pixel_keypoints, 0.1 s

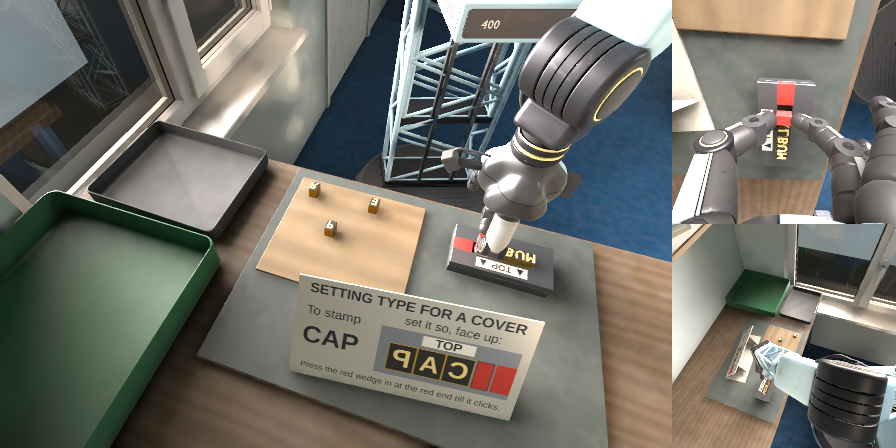R 236 17 595, -1 59 80, 32 -76 57, 16, tips 0 -21 176, 30 106 170, 0 18 178, -30 106 171. Camera 568, 1 -59 -81

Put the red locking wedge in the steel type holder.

R676443516646527520647512506t500504499i500500500m500494498r500500500
